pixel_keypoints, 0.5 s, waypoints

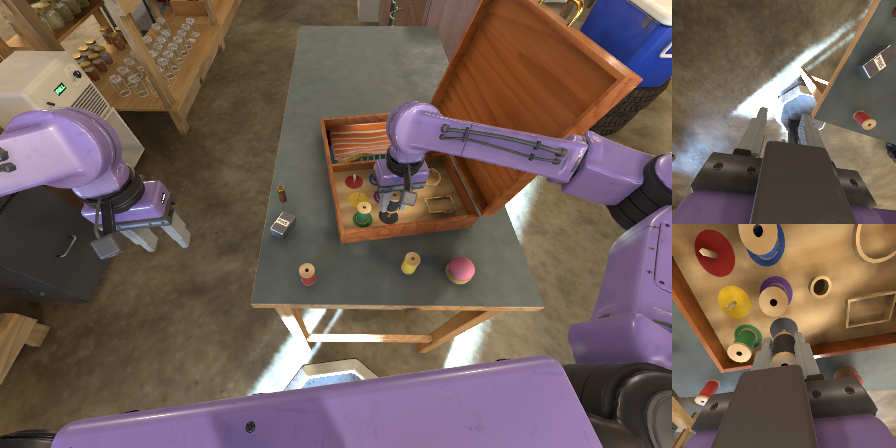R 128 -47 633, 0 54 84, 99 -11 7, 30. L -293 27 481, 0 54 84, 99 -12 7, 46. Base. Camera 582, 0 -54 -84

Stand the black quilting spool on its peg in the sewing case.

R564420522545475519563472518 B500500500
